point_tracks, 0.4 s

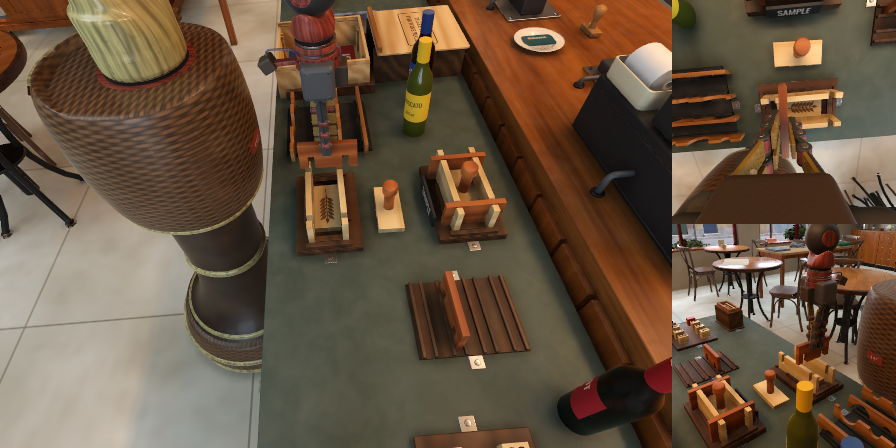R -19 -155 718, 6 61 79, 2 79 -61, 11. Camera 645, -6 -60 -80
0: (319.2, 86.0, 0.623)
1: (325.0, 136.9, 0.727)
2: (325.1, 147.6, 0.708)

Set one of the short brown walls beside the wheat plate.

0: (314.6, 90.6, 0.653)
1: (320.5, 140.1, 0.755)
2: (320.8, 146.9, 0.743)
